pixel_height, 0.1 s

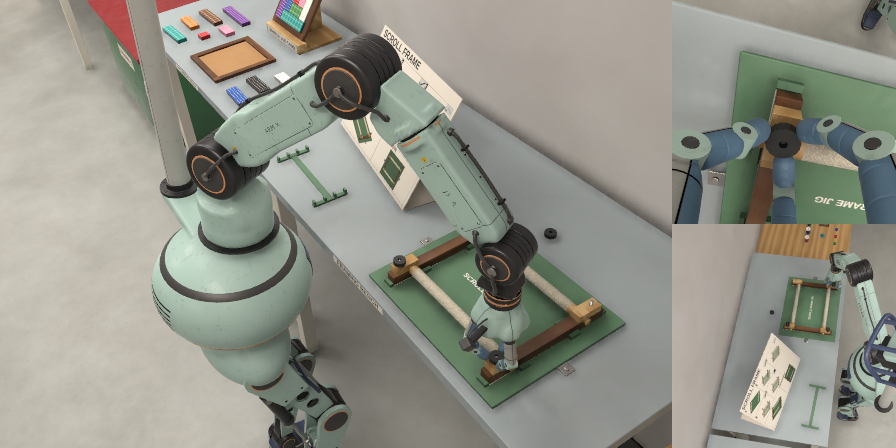R 191 981 727, 0 100 0, -25 0 97, 23, tips 0 -20 146, 17 10 146, -17 10 146. Base. Camera 1047, -6 66 75, 100 10 0

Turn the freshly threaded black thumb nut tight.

R496354066500500500482t500515492i482489489m519489489 B500500500
